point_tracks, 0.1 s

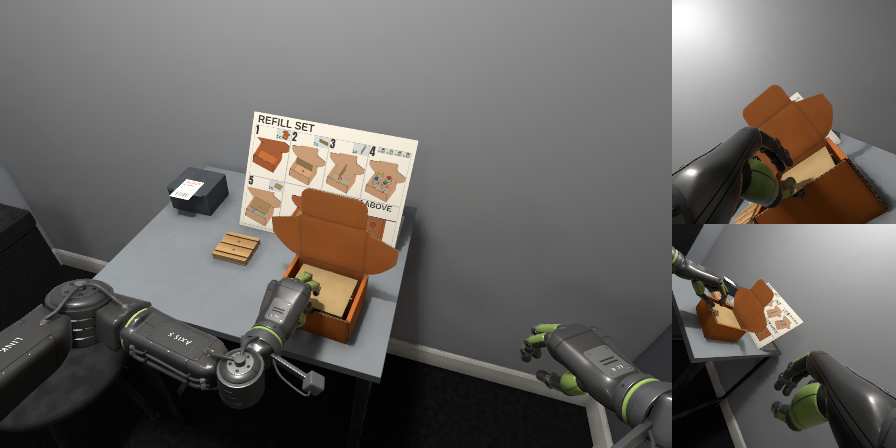R 293 203 562, -5 43 90, -30 -87 40, 13, tips 15 33 125, 24 61 125, 6 61 126, -10 40 66, -21 39 60. L -51 143 753, 23 9 97, -26 96 -3, 12, tips 15 -33 124, 23 -60 125, 7 -61 125, -10 -40 66, -21 -39 60. Base. Camera 1506, 3 -76 -65
0: (591.3, 352.7, 0.454)
1: (543.6, 375.4, 0.556)
2: (532.0, 352.1, 0.569)
3: (0.015, 0.033, 0.125)
4: (0.024, 0.061, 0.125)
5: (0.006, 0.061, 0.126)
6: (-0.010, 0.040, 0.066)
7: (-0.021, 0.039, 0.060)
10: (286.9, 304.1, 0.636)
11: (306.2, 305.4, 0.752)
12: (310.6, 289.1, 0.753)
13: (0.015, -0.033, 0.124)
14: (0.023, -0.060, 0.125)
15: (0.007, -0.061, 0.125)
16: (-0.010, -0.040, 0.066)
17: (-0.021, -0.039, 0.060)
base: (0.000, 0.000, 0.000)

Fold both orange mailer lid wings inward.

0: (591.3, 352.7, 0.454)
1: (543.5, 375.3, 0.556)
2: (532.0, 352.1, 0.569)
5: (0.006, 0.062, 0.125)
7: (-0.021, 0.039, 0.059)
10: (285.8, 303.5, 0.630)
11: (305.4, 304.9, 0.746)
12: (309.9, 288.4, 0.747)
